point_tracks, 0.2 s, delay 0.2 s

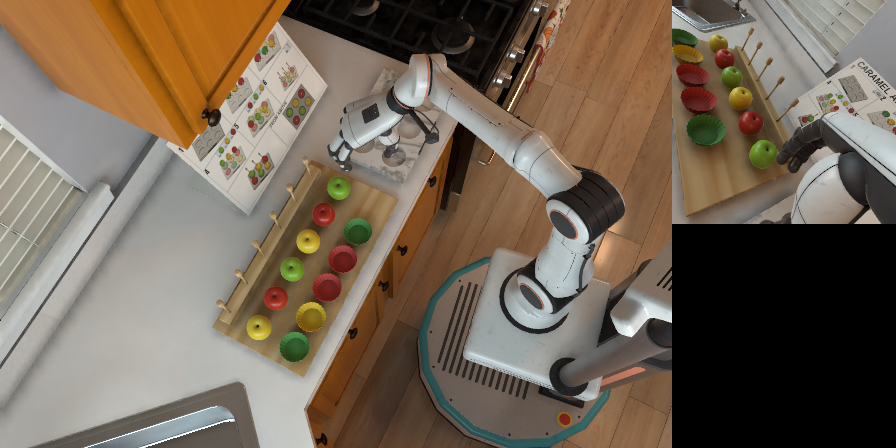R 75 -160 1501, 6 35 93, -98 21 -1, 78, tips 22 16 177, 34 116 178, 9 116 178, -14 57 94, -30 55 84. Base. Camera 1460, -8 -35 -93
0: (365.4, 131.2, 1.389)
1: (386.5, 151.4, 1.502)
2: (346.2, 160.1, 1.500)
3: (0.022, 0.016, 0.177)
4: (0.034, 0.116, 0.178)
5: (0.009, 0.116, 0.178)
6: (-0.014, 0.057, 0.094)
7: (-0.030, 0.055, 0.084)
base: (0.000, 0.000, 0.000)

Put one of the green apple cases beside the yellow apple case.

0: (357.8, 171.6, 1.355)
1: (379.8, 190.1, 1.467)
2: (338.3, 198.1, 1.466)
3: (0.021, 0.016, 0.177)
7: (-0.030, 0.056, 0.083)
